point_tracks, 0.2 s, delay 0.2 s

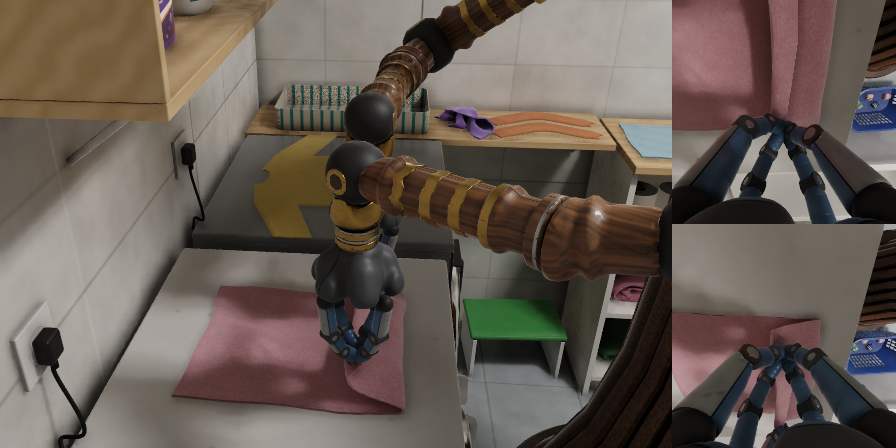R 55 83 1177, 1 88 48, 63 37 -68, 0, tips 0 -10 179, 9 1 181, -3 7 181, -16 1 177. L 32 181 994, 2 88 48, 78 -31 54, 0, tips 0 7 181, 12 4 177, 0 -12 180, -10 -2 181. Camera 723, 0 -88 -48
0: (367.7, 209.8, 1.119)
1: (362.8, 268.0, 1.184)
2: (370.3, 272.8, 1.170)
3: (0.000, -0.010, 0.179)
4: (0.009, 0.001, 0.181)
5: (-0.003, 0.007, 0.181)
6: (-0.016, 0.001, 0.177)
10: (356.2, 277.7, 0.936)
11: (361.5, 342.6, 1.000)
12: (351.2, 348.2, 0.989)
13: (0.000, 0.007, 0.181)
14: (0.012, 0.004, 0.177)
15: (0.000, -0.012, 0.180)
16: (-0.010, -0.002, 0.181)

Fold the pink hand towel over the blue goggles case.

0: (357.7, 218.1, 1.128)
1: (352.8, 275.4, 1.193)
2: (360.1, 280.3, 1.179)
3: (0.000, 0.014, 0.164)
4: (-0.026, 0.000, 0.153)
5: (0.000, -0.028, 0.154)
6: (0.013, 0.000, 0.158)
10: (344.4, 287.3, 0.945)
11: (349.3, 351.1, 1.009)
12: (339.0, 356.6, 0.998)
13: (0.000, -0.020, 0.163)
14: (-0.015, 0.000, 0.157)
15: (0.000, 0.023, 0.155)
16: (0.025, 0.000, 0.154)
